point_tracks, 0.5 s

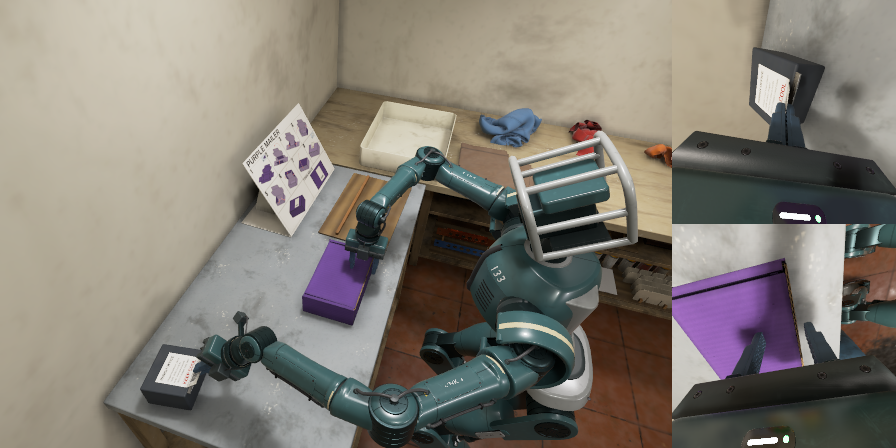R 80 125 1242, -5 73 69, 95 24 -18, 55. L -315 336 983, -74 42 52, 65 62 43, 0. Base. Camera 1803, 3 -73 -69
0: (366.2, 236.9, 1.160)
1: (350.0, 262.4, 1.249)
2: (374.6, 268.9, 1.235)
10: (231.3, 354.2, 0.921)
11: (203.0, 369.7, 0.987)
12: (196.0, 365.5, 0.979)
base: (0.000, 0.000, 0.000)

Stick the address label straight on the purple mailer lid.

0: (365.7, 230.6, 1.146)
1: (354.5, 258.3, 1.233)
2: (370.5, 262.3, 1.223)
10: (229.9, 351.1, 0.912)
11: (199.1, 365.5, 0.976)
12: (192.4, 361.2, 0.967)
